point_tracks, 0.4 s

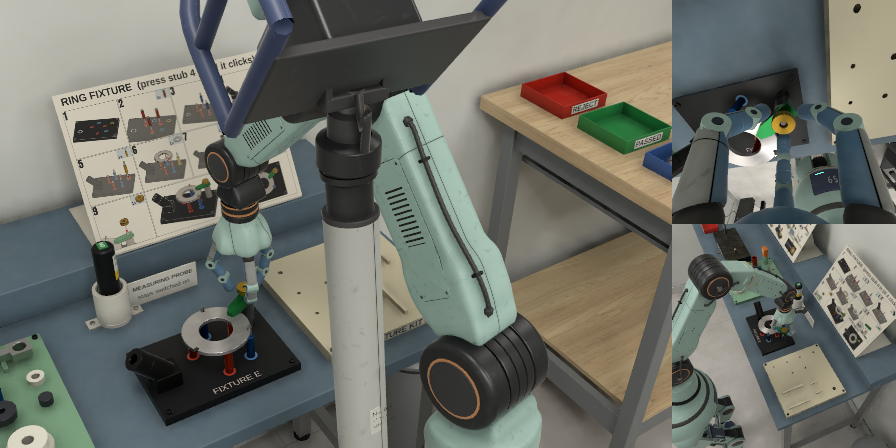R -153 105 1417, -1 81 58, 98 12 -15, 37, tips 0 -27 147, 23 13 147, -24 13 146. Base. Camera 978, 2 -82 -57
0: (240.4, 227.3, 1.347)
1: (228.0, 282.7, 1.421)
2: (260.8, 287.1, 1.412)
3: (0.000, -0.027, 0.147)
4: (0.023, 0.013, 0.147)
5: (-0.024, 0.013, 0.146)
base: (0.000, 0.000, 0.000)

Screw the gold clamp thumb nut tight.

0: (241.3, 227.0, 1.346)
1: (229.8, 291.2, 1.401)
2: (258.2, 278.1, 1.431)
5: (-0.023, 0.013, 0.147)
